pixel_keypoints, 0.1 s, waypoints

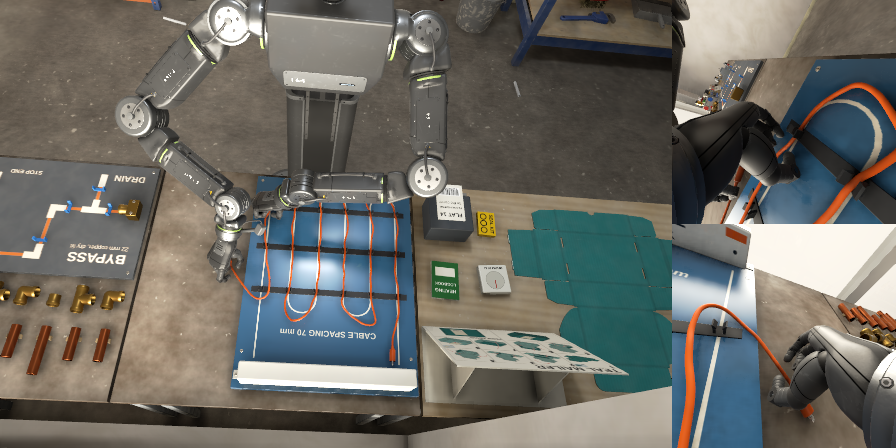R -266 127 1183, 13 57 81, -56 72 -42, 12, tips 15 22 91, 14 57 92, 5 36 62, -9 34 55, -18 33 50. L -191 -24 1254, -14 60 79, 94 32 -7, 13, tips 14 -21 90, 15 -58 91, 5 -36 62, -8 -34 55, -18 -33 50. Base. Camera 1137, 9 -45 -89

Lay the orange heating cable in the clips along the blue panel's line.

R382535501401566500394577502t500500500i500500500m500500499r500500501l500500500 L431442501435488501426483501t500500499i499499500m500500500r500499499l500500500 B500500500
